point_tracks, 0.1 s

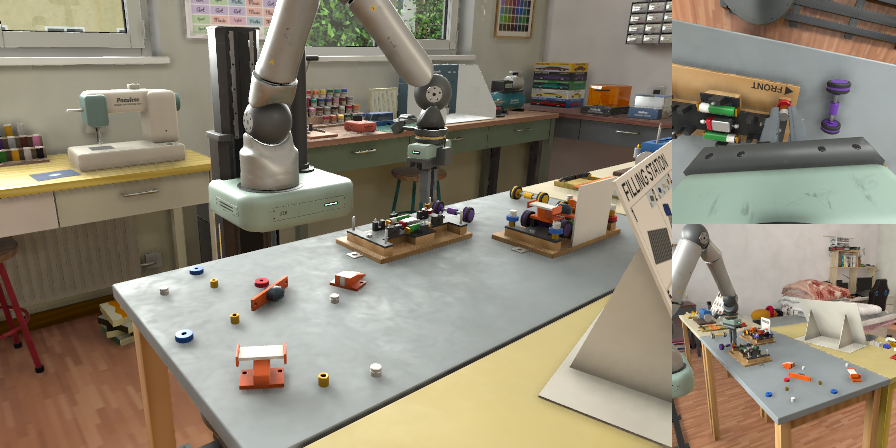R 202 -60 1169, 0 95 31, 63 -24 74, 12. Camera 373, 0 -95 -31
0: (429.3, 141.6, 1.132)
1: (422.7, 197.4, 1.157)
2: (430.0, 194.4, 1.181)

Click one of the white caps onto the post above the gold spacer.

0: (429.3, 142.0, 1.133)
1: (421.4, 198.3, 1.154)
2: (431.2, 194.3, 1.186)
